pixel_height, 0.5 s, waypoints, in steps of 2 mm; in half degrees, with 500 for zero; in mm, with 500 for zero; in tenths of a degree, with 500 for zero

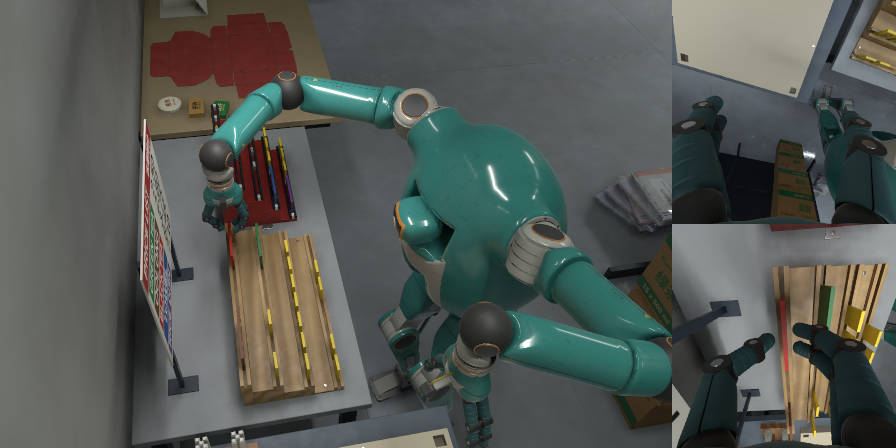R -225 1120 958, 1 100 1, 98 -1 18, 19, tips 0 -19 146, 12 17 146, -12 17 146. L 229 928 419, 0 100 0, -43 0 91, 126, tips 0 75 145, 12 -74 147, -12 -74 147. Base. Camera 2083, 3 76 65, 100 -4 0

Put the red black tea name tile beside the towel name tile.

R227229473500500501501t500500500i500500500m500501500 L452402577 B500500500
